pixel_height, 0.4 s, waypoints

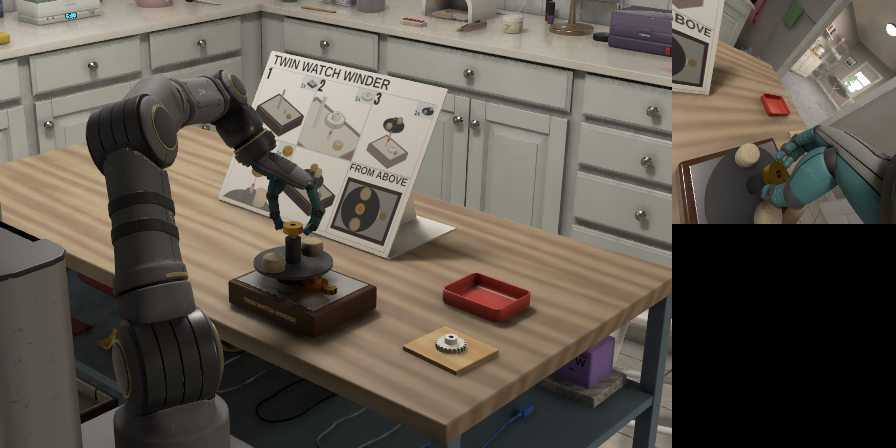R -60 602 1521, 0 100 1, 97 0 -26, 32, tips 13 17 105, 20 62 106, 5 61 105. Base. Camera 732, 0 37 93, 100 0 0

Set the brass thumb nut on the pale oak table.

R292224129499514499499t500500500i500500500m500500500 B500500500
